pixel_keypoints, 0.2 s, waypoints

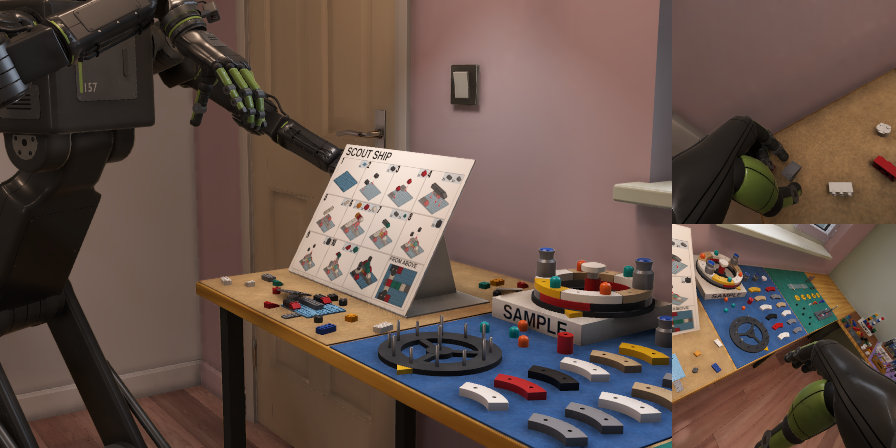R -167 -160 1317, 0 98 17, 88 8 -47, 96, tips 15 -12 123, 21 106 124, 4 106 125, -13 107 122, -28 104 102. L 150 57 1960, 14 99 -7, -88 9 -47, 17, tips 15 -24 124, 15 -69 126, 6 -43 75, -10 -40 66, -22 -39 59. Base. Camera 416, -1 -98 -17

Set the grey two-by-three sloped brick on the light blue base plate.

R389225500361342500422345500 L555462499558541500569538498t500500501i500500500m500500500r500499499l500500500 B500500500
